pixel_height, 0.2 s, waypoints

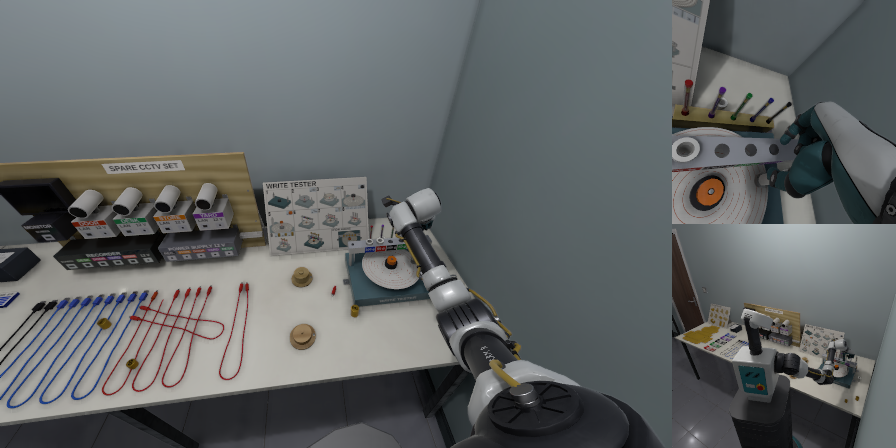R 262 554 637, 1 100 0, 40 -1 92, 20, tips 15 22 124, 15 71 125, 6 43 74, -10 40 66, -21 39 59. Base. Camera 738, 0 62 78, 100 0 0

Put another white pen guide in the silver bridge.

R428235181500500500501t500500500i500500500m500500500l500500500 B500500500
